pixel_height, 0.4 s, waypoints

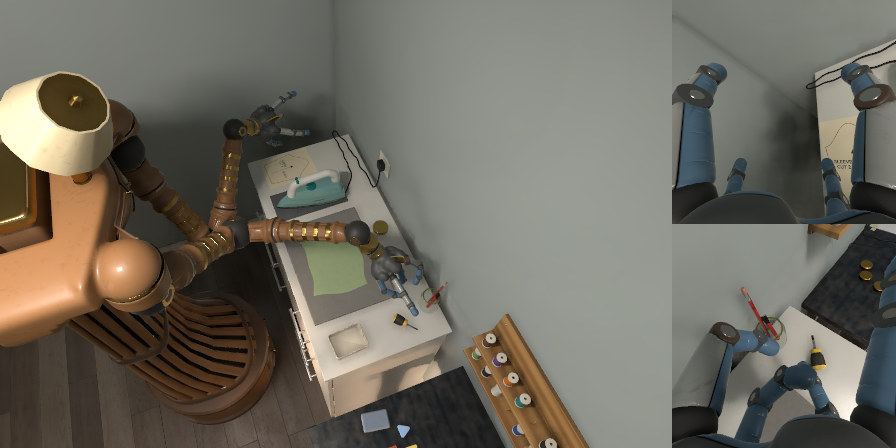R 237 1443 646, 65 67 -35, -76 56 -32, 45, tips 0 -22 164, 147 0 157, 0 42 179, 26 0 114. L -217 1355 1338, 55 50 67, 77 0 -64, 195, tips 0 110 179, 110 0 179, 0 -110 179, -110 0 179. Camera 1586, -1 85 53, 100 1 0

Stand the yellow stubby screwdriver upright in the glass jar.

R408291131542541501499t500500500i500500500m500499500r500500501 L285119230
